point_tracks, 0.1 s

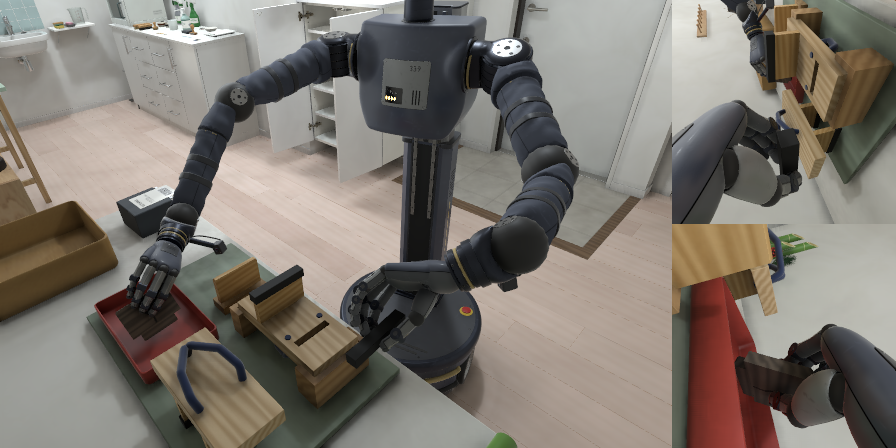R -363 163 845, -36 90 -23, 41 -7 -91, 6, tips 14 36 124, 23 57 125, 4 58 125, -13 58 122, -27 56 109. L 60 156 610, -55 83 -10, 68 37 -63, 16, tips 15 -31 125, 21 -62 125, 4 -62 125, -12 -74 122, -28 -75 109. Base. Camera 661, -5 -83 -55
0: (176.3, 250.3, 0.873)
1: (148.6, 306.0, 0.857)
2: (148.9, 307.4, 0.833)
3: (0.014, 0.036, 0.124)
4: (0.023, 0.057, 0.125)
5: (0.004, 0.058, 0.125)
6: (-0.013, 0.058, 0.122)
7: (-0.027, 0.056, 0.109)
10: (422.7, 262.0, 0.622)
11: (387.5, 340.6, 0.599)
12: (368.5, 327.0, 0.621)
13: (0.015, -0.031, 0.125)
14: (0.021, -0.062, 0.125)
15: (0.004, -0.062, 0.125)
16: (-0.012, -0.074, 0.122)
17: (-0.028, -0.075, 0.109)
base: (0.000, 0.000, 0.000)

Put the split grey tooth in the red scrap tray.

0: (177.3, 252.8, 0.878)
1: (150.0, 308.6, 0.859)
2: (150.5, 309.8, 0.841)
3: (0.016, 0.066, 0.111)
4: (0.021, 0.042, 0.118)
5: (0.004, 0.050, 0.121)
6: (-0.013, 0.054, 0.121)
7: (-0.028, 0.055, 0.109)
10: (423.0, 262.0, 0.622)
11: (383.6, 337.7, 0.603)
12: (372.7, 329.8, 0.616)
13: (0.015, -0.035, 0.124)
14: (0.021, -0.059, 0.125)
15: (0.004, -0.060, 0.125)
16: (-0.012, -0.073, 0.122)
17: (-0.027, -0.075, 0.109)
